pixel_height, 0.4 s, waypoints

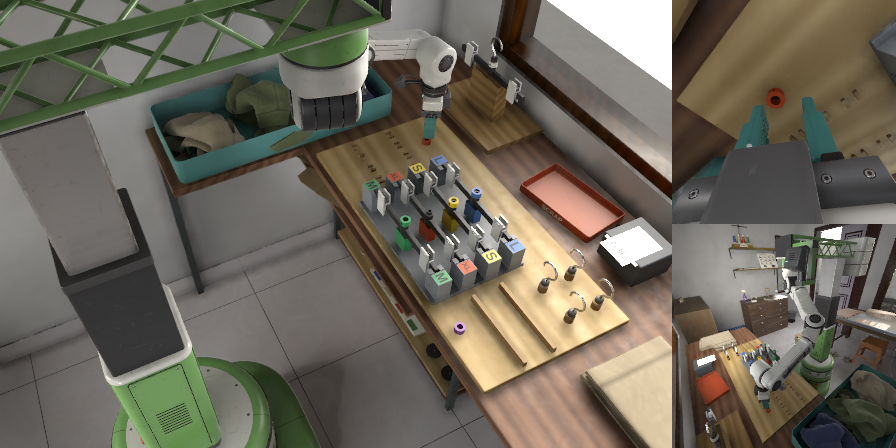R 229 1145 1357, 0 100 -1, -13 -1 -99, 38. Base. Camera 1223, -1 75 66, 100 2 0

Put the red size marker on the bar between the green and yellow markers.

R427126072501502500500 B500500500
